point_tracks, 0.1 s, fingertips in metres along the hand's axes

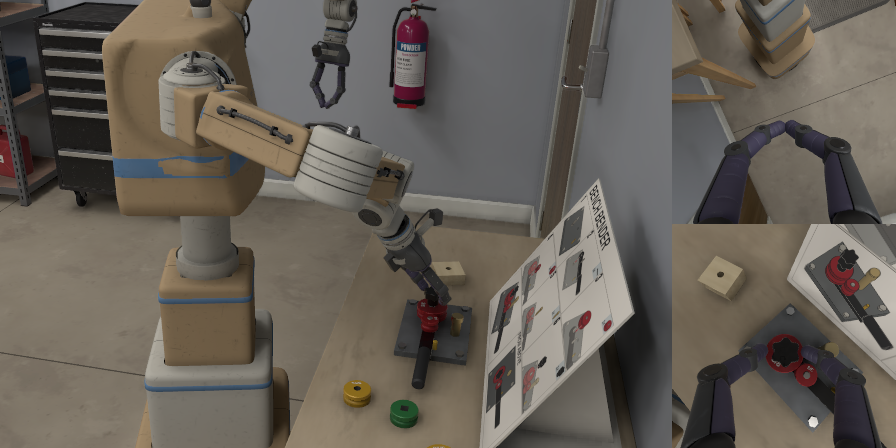R 170 119 1303, 44 65 61, 51 38 -77, 38, tips 0 -27 146, 0 28 147. L -25 -307 1863, -15 96 23, -86 -24 46, 0, tips 0 8 145, 0 -5 146. Base. Camera 1599, 1 -90 -43
0: (405.0, 247.2, 1.229)
1: (421.1, 283.0, 1.326)
2: (441.4, 297.8, 1.281)
3 thumb: (0.000, -0.027, 0.146)
4 index: (0.000, 0.028, 0.147)
10: (332.1, 53.4, 1.835)
11: (321.8, 101.0, 1.867)
12: (328.5, 102.3, 1.858)
13 thumb: (0.000, 0.008, 0.145)
14 index: (0.000, -0.005, 0.146)
base: (0.000, 0.000, 0.000)

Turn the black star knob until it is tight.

0: (406.3, 246.5, 1.230)
1: (421.1, 283.0, 1.327)
2: (441.8, 298.1, 1.281)
3 thumb: (0.000, -0.028, 0.146)
4 index: (0.000, 0.028, 0.146)
10: (332.2, 53.4, 1.835)
11: (321.8, 101.0, 1.867)
12: (328.5, 102.3, 1.858)
13 thumb: (0.000, 0.006, 0.144)
14 index: (0.000, -0.002, 0.144)
